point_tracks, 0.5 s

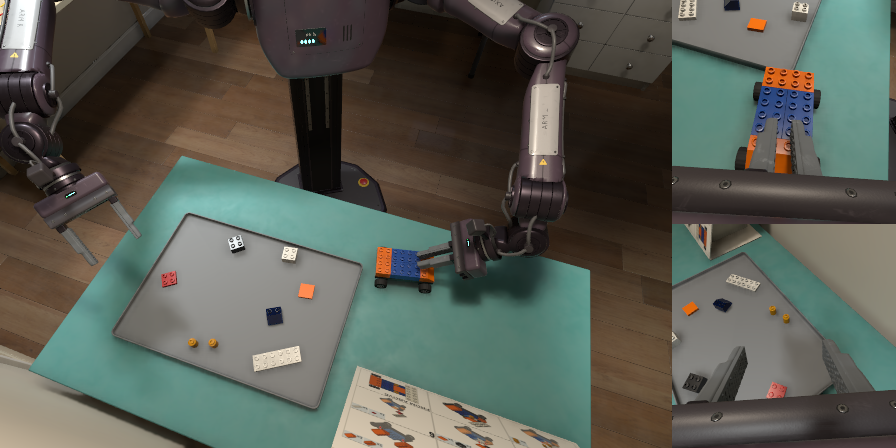R -401 38 681, 50 83 25, -76 56 -33, 72. L 189 77 811, -79 27 55, 6 -85 52, 12. Base. Camera 807, 0 -51 -86
0: (67.6, 187.6, 0.651)
1: (136.7, 229.9, 0.696)
2: (87.6, 259.5, 0.666)
10: (478.8, 245.1, 0.745)
11: (422.5, 252.0, 0.819)
12: (423.4, 265.5, 0.802)
base: (0.000, 0.000, 0.000)

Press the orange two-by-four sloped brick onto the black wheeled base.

0: (67.2, 186.8, 0.652)
1: (136.2, 229.1, 0.697)
2: (87.2, 258.7, 0.666)
10: (470.1, 237.9, 0.717)
11: (424.8, 251.3, 0.815)
12: (425.2, 264.9, 0.799)
